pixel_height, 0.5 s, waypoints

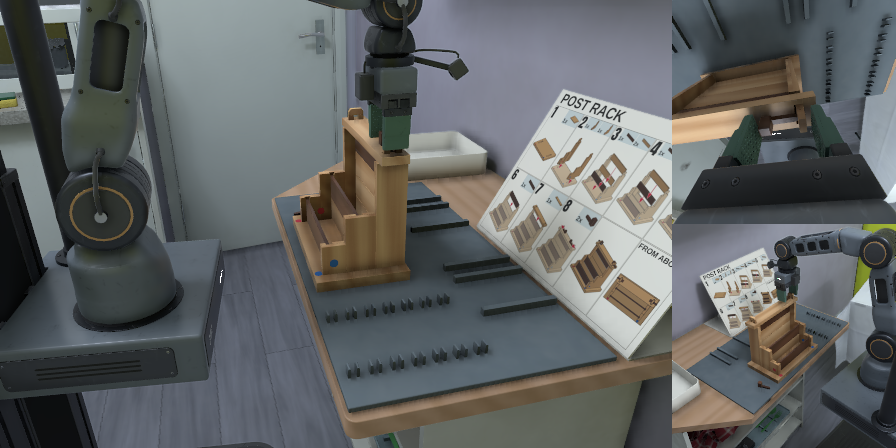R 74 214 781, 0 100 0, 21 0 -98, 62. Base. Camera 457, -1 42 91, 100 2 0

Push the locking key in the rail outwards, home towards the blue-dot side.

R389135242500500500439 B500500500
